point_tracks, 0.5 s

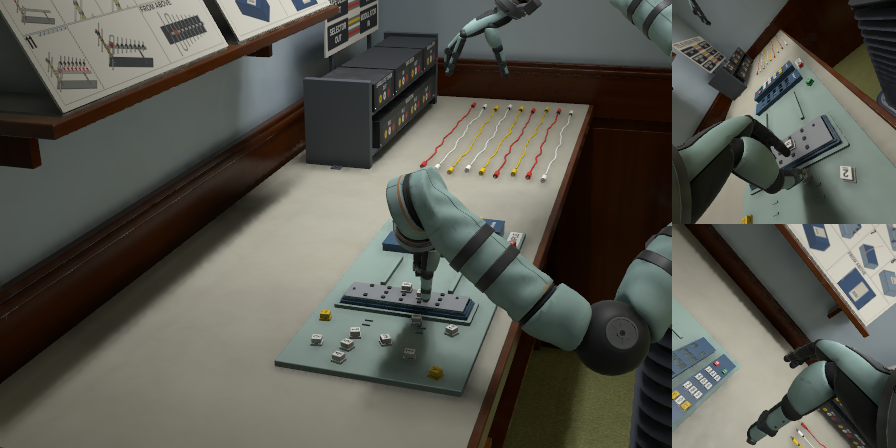R 251 -272 1586, 2 93 37, -95 -9 28, 81, tips 13 -10 103, 18 89 104, 3 90 105. L 129 93 1289, 3 92 40, -6 40 -91, 11, tips 13 -22 104, 13 -56 105, 6 -36 60. Base. Camera 1429, -2 -93 -37
0: (478.3, 1.0, 1.542)
1: (504.5, 71.1, 1.572)
2: (447.9, 68.9, 1.600)
3: (0.013, -0.010, 0.103)
4: (0.018, 0.089, 0.104)
5: (0.003, 0.090, 0.105)
10: (425.2, 211.0, 1.241)
11: (424.6, 292.6, 1.274)
12: (423.8, 282.7, 1.303)
13: (0.013, -0.022, 0.104)
14: (0.013, -0.056, 0.105)
15: (0.006, -0.036, 0.060)
base: (0.000, 0.000, 0.000)

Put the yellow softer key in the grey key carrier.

0: (478.4, 1.0, 1.542)
1: (504.6, 71.1, 1.571)
2: (448.0, 68.9, 1.600)
10: (436.4, 240.9, 1.139)
11: (440.4, 327.8, 1.175)
12: (424.4, 318.5, 1.198)
14: (0.012, -0.056, 0.105)
15: (0.005, -0.037, 0.062)
